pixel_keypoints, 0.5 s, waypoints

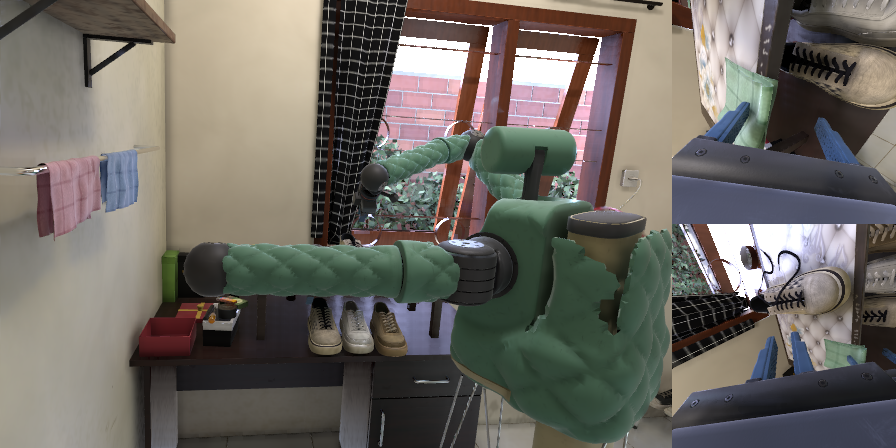R 90 -30 1646, -15 56 81, 7 83 -56, 20. L -95 220 1614, -15 55 82, 7 84 -54, 92. Base. Camera 1457, 6 -98 -19

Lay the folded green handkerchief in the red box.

R531455500 L475562507472606508471567505 B500500500
